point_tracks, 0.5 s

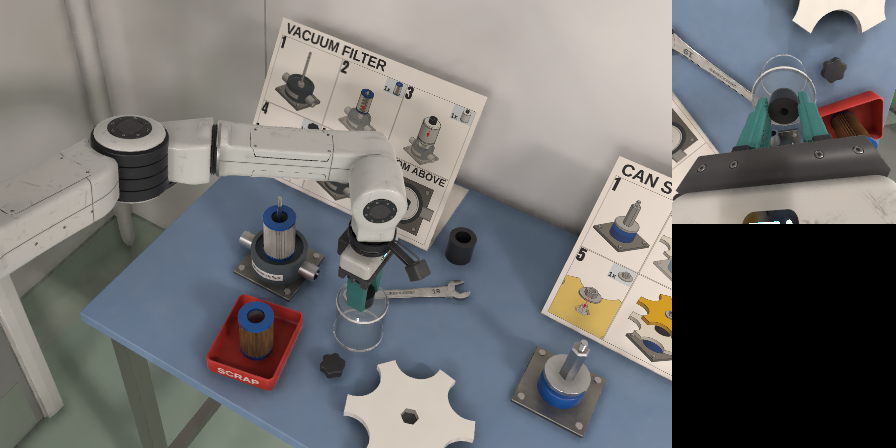R 43 107 1191, -6 67 74, -52 61 -60, 36. Camera 1065, 6 -67 -74
0: (369.6, 241.5, 1.102)
1: (371.2, 279.7, 1.207)
2: (353.5, 303.2, 1.174)

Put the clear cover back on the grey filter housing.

0: (372.5, 220.7, 1.069)
1: (372.3, 263.9, 1.171)
2: (357.5, 283.2, 1.144)
